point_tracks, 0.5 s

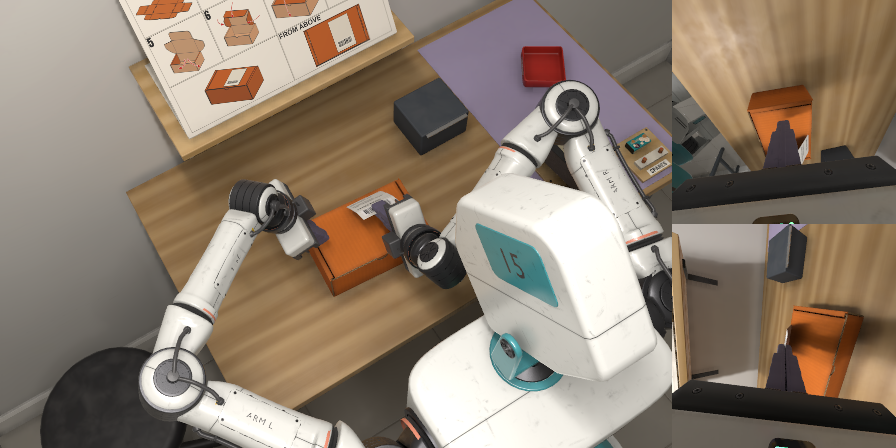R 82 -27 1337, -31 -34 89, 33 84 43, 0. L -29 23 1350, 37 22 90, -45 -80 39, 0. Base. Camera 1341, -7 -46 -89
0: (405.7, 231.0, 1.230)
1: (378.0, 203.6, 1.333)
2: (381.3, 212.9, 1.341)
10: (291.3, 220.9, 1.242)
11: (316.7, 231.2, 1.354)
12: (321.5, 240.0, 1.346)
base: (0.000, 0.000, 0.000)

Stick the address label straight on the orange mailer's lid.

0: (410.5, 247.8, 1.248)
1: (382.8, 219.5, 1.350)
2: (386.0, 228.6, 1.359)
10: (310.4, 197.5, 1.263)
11: (330.0, 213.7, 1.376)
12: (334.7, 222.1, 1.368)
